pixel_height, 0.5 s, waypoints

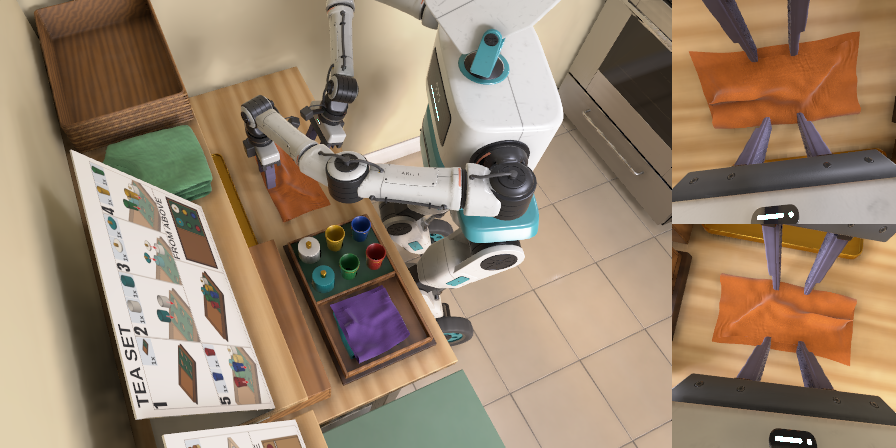R -47 1202 879, -34 93 -15, -41 0 91, 49. L -157 1204 830, 0 100 0, 41 0 -91, 48. Base. Camera 1230, 2 87 49, 100 -3 0

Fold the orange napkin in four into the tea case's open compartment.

R307163016 L266177014500500500500 B500500500
